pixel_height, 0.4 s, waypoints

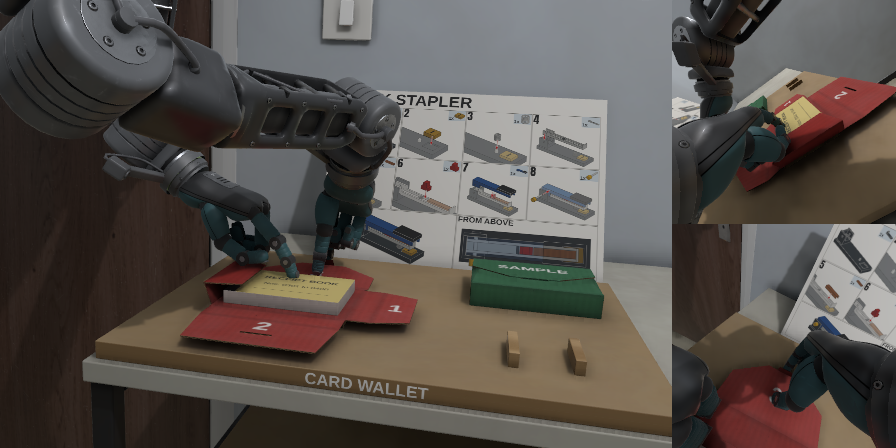R -10 237 874, -23 97 -8, 19 12 97, 18, tips 14 25 125, 15 72 126, 7 43 74, -10 41 66. L -99 238 797, 23 97 -8, -95 24 22, 0, tips 32 -78 94, 29 -110 121, 5 -40 63, -10 -38 59. Base. Camera 276, 1 21 98, 100 -4 0

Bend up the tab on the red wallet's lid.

R318264038498500501486t502500500i501492499m500500499r500500500 L244283027503499504500t500500500i496520504m500500500r500500500 B500500500
